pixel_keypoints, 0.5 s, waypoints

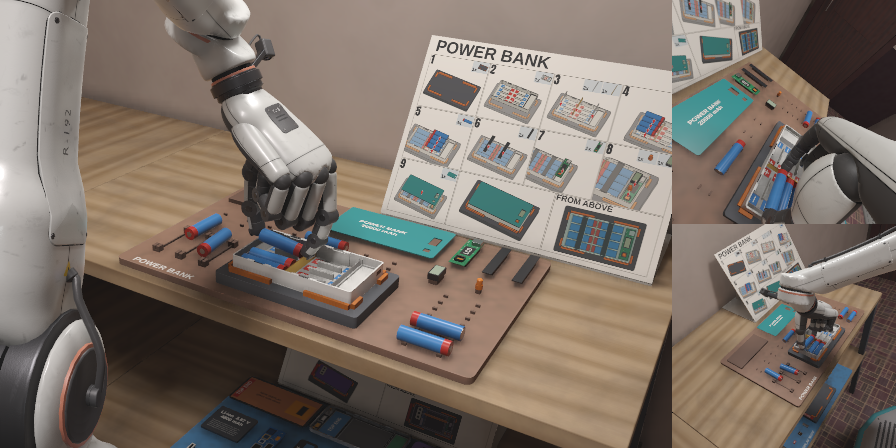R -69 13 1043, -15 87 47, 86 35 -38, 39, tips 21 25 177, 21 107 178, 9 64 89, -14 60 80, -31 59 72. Camera 527, 4 -90 -43

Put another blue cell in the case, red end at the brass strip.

R460392500432504499466526500t500500500i500500500m500500500r500500500l501500500
